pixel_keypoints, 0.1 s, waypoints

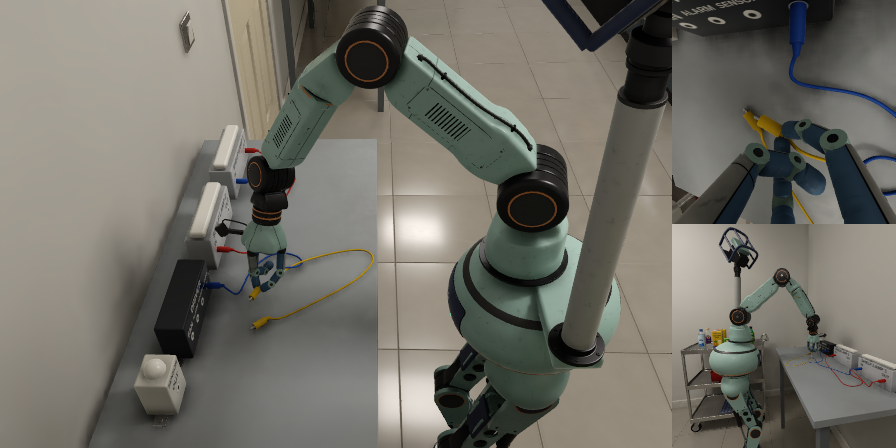R -163 130 1257, -14 92 37, 53 -25 81, 15, tips 0 28 102, 9 1 145, -8 2 146. Base. Camera 982, -4 -74 -67

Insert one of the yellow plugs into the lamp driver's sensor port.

R430517479416593488425593473t500500500i488500494m511498494 B500500500
